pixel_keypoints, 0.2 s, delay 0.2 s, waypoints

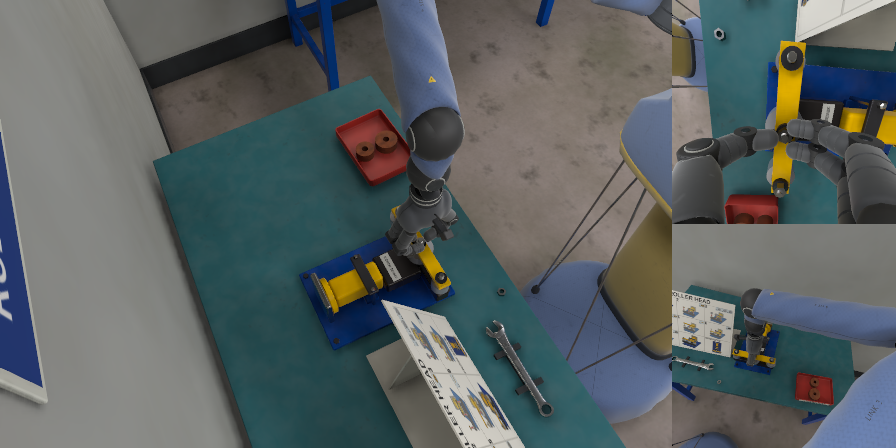R 182 37 1199, 8 51 86, -90 40 -15, 9, tips 0 -18 158, 15 13 160, -15 13 161. Base. Camera 1182, -8 -51 -86

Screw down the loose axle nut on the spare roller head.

R586481500591519501576530499t500496500i500506500m500506499 B500500500
